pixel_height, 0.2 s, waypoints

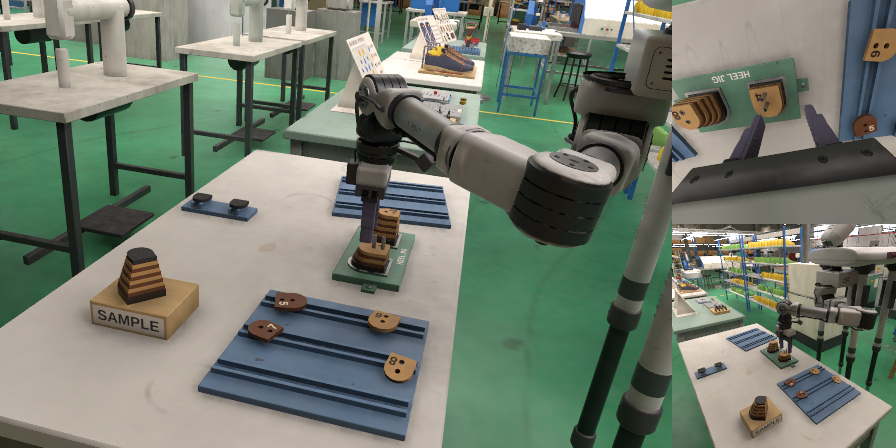R 88 396 932, 0 100 0, -18 0 -98, 57. Base. Camera 494, 3 39 92, 100 -8 0

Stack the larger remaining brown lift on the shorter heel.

R348234097500493500500 B500500500
